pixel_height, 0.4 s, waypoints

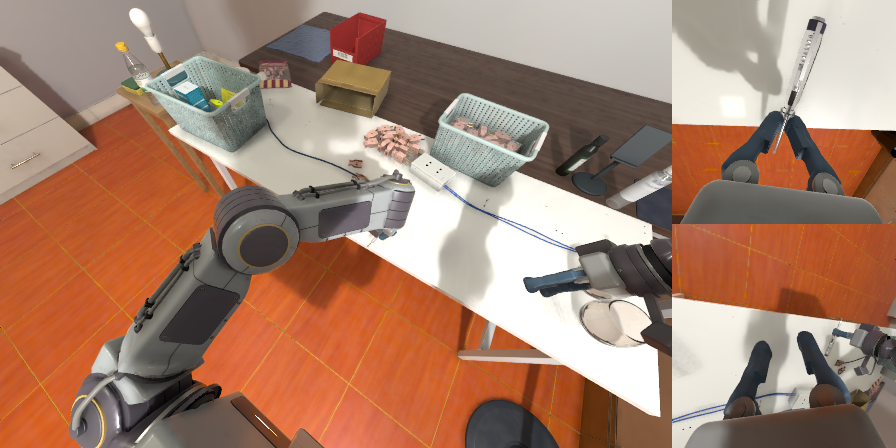R 342 372 96, -47 88 3, -88 -47 6, 30. L 116 513 270, 6 100 6, 70 0 -72, 4. Base. Camera 559, 0 87 50, 100 0 0

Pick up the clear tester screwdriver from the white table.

R542285187500500500500 L408250071523539466497
